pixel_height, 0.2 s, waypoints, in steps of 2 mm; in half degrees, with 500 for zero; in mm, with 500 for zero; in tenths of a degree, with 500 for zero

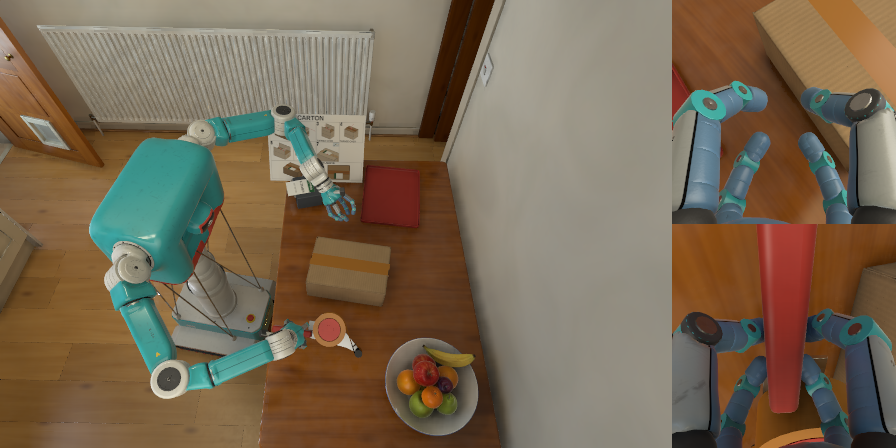R -114 1290 427, 15 87 46, 79 -39 48, 27, tips 0 -21 120, 20 0 121, 0 20 121, -22 0 121. L 52 1169 822, 57 70 -43, -13 -45 -89, 36, tips 0 25 123, 25 0 123, 0 -24 123, -25 0 123. Base. Camera 2129, 1 83 56, 100 -1 0

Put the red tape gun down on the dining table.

R300345415478491497485t500524485i465500473m500465471r538500471 L346211482498497496501t500500500i500500500m500499500r500500500 B500500500
